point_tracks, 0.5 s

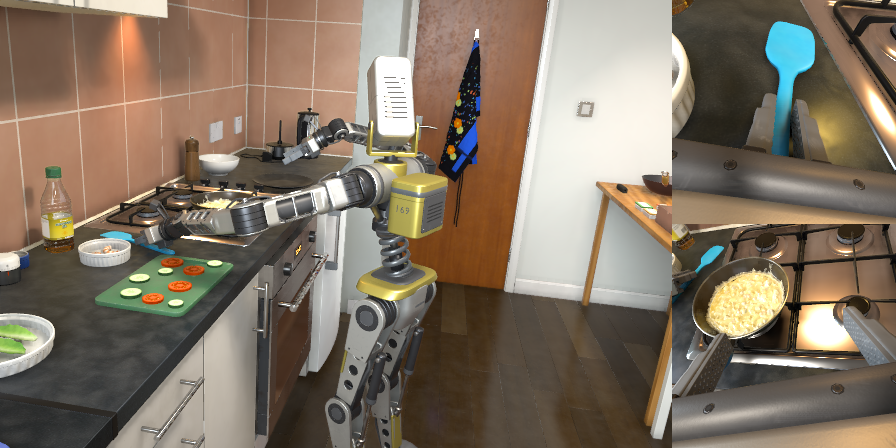R -174 -236 2092, -88 47 9, -6 -29 96, 110. L -596 50 1805, -79 25 56, 52 -22 83, 17. Base. Camera 618, 6 -96 -29
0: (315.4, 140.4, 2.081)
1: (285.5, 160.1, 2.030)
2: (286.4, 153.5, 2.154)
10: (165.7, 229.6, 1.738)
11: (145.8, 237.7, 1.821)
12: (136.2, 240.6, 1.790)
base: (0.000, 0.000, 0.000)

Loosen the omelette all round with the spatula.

0: (315.2, 140.4, 2.080)
1: (285.3, 160.2, 2.029)
2: (286.1, 153.5, 2.154)
10: (166.5, 211.0, 1.714)
11: (144.9, 222.0, 1.790)
12: (139.7, 223.5, 1.773)
